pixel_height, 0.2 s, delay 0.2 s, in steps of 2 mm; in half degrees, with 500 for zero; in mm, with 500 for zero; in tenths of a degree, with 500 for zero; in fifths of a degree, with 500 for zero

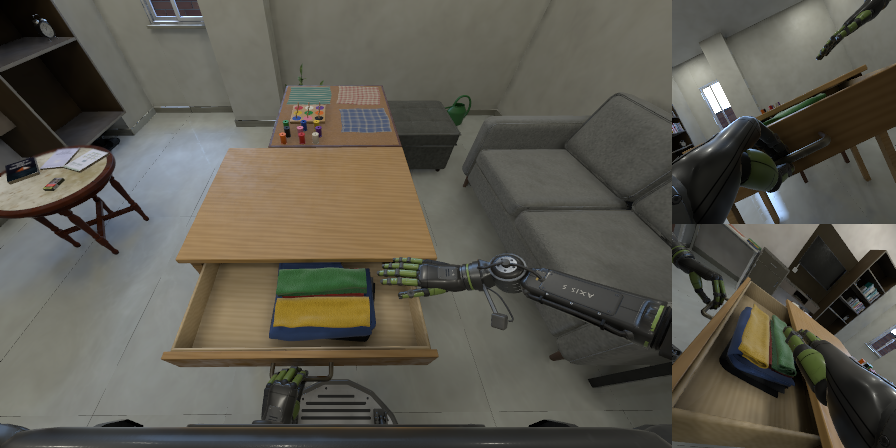R 202 613 275, -30 95 8, -93 -31 22, 29, tips 55 104 75, 27 143 97, 4 153 102, -18 145 98, -40 123 85. L -84 726 104, 28 72 64, 0 66 -75, 0, tips 15 -41 123, 20 -53 125, 5 -49 123, -13 -49 122, -27 -55 109. Base. Head 0 50. Camera 1403, 0 77 64, 100 0 0

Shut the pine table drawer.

R412293395500500500501t500500500i500500500m500499500r500499500l500500500 L302364341501500500500t505468483i499520491m500503498r500501500l500501500 B500500500
